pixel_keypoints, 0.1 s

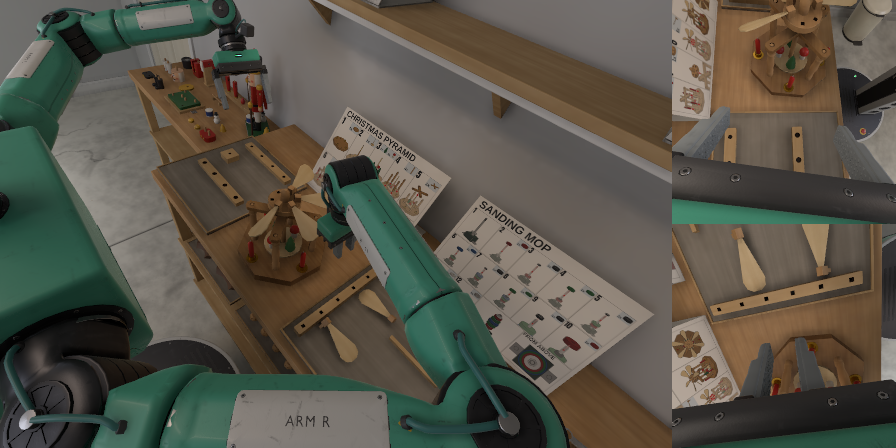R 17 53 684, -4 61 79, -79 47 -40, 24. L -237 -329 840, 20 94 27, -84 31 -45, 110. Base. Camera 773, 14 -65 -74

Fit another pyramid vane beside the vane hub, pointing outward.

R514529492525559496511578504 L399244500386321497435312502 B500500500
